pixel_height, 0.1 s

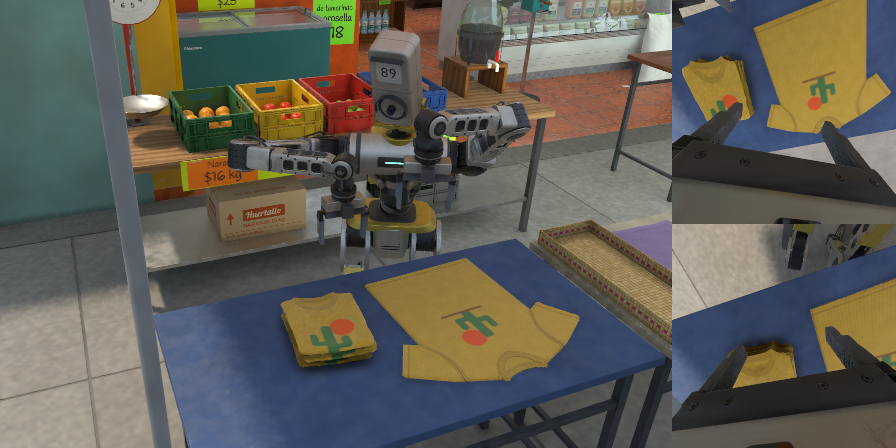R 35 915 1593, 0 100 0, 95 0 31, 110. L 230 746 1462, 0 100 0, 100 0 -7, 110. Base. Camera 1091, 1 48 88, 100 -2 0

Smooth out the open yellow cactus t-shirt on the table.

R342235177500499500500 L424206342500499500500 B500500500
